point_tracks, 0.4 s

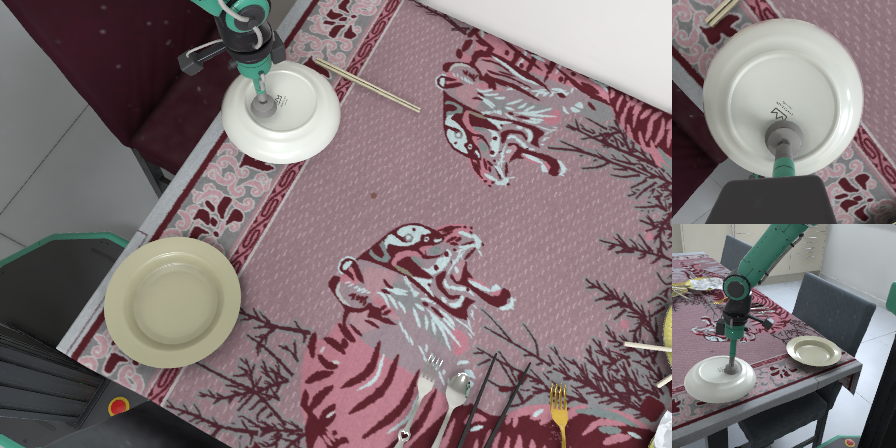R -121 -198 973, 0 32 95, 47 84 -28, 0. Camera 1665, 7 -36 -93
0: (254.5, 67.2, 0.859)
1: (261.7, 103.2, 0.975)
2: (266.7, 112.3, 0.970)

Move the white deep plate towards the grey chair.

0: (264.9, 115.0, 0.830)
1: (273.0, 146.9, 0.946)
2: (276.3, 157.2, 0.940)
